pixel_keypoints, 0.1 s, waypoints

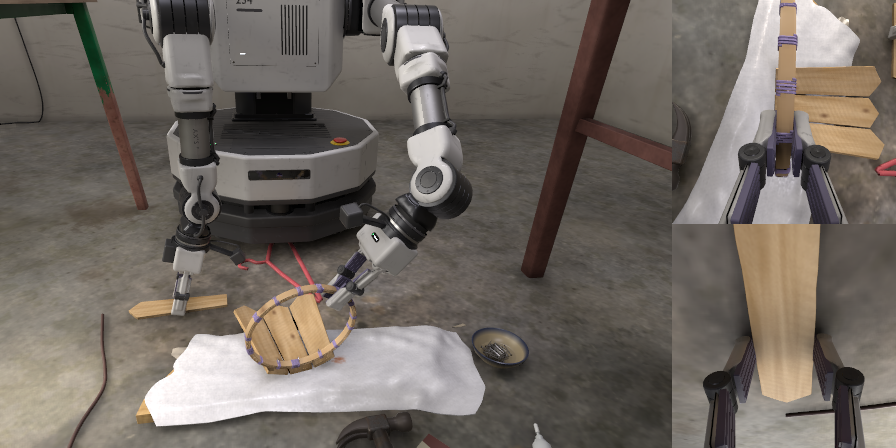R -314 153 924, -29 89 35, 25 43 -87, 46. L 0 106 687, -66 70 25, -35 -59 73, 10. Camera 567, 3 -90 -44

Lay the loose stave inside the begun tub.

R355535501344602495343622510 L555521500496596497502614502
